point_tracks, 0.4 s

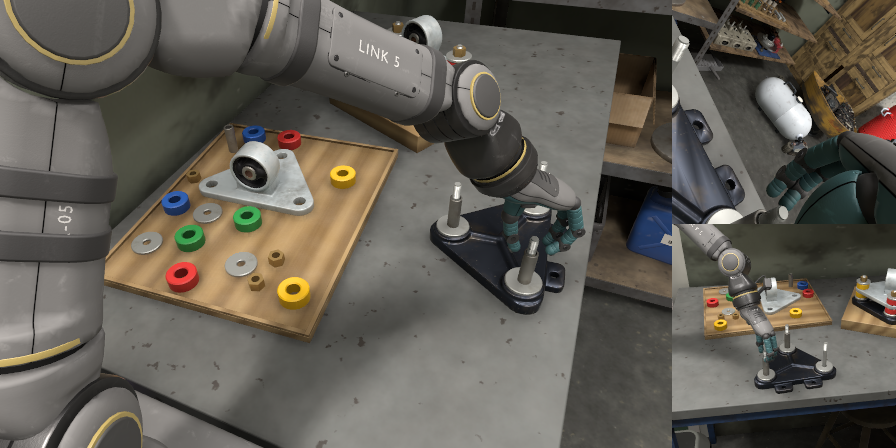R 222 21 593, 6 74 67, 100 -2 -6, 26, tips 12 20 105, 20 59 106, 6 59 106. Base. Camera 516, -6 -74 -67
0: (555.2, 153.6, 0.512)
1: (510.6, 241.9, 0.594)
2: (552.6, 241.0, 0.591)
3: (0.012, 0.020, 0.105)
4: (0.020, 0.059, 0.106)
5: (0.006, 0.059, 0.106)
base: (0.000, 0.000, 0.000)

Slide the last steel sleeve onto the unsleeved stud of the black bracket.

0: (491.3, 103.6, 0.527)
1: (457.3, 199.1, 0.605)
2: (496.1, 192.3, 0.610)
4: (0.020, 0.060, 0.106)
5: (0.006, 0.060, 0.106)
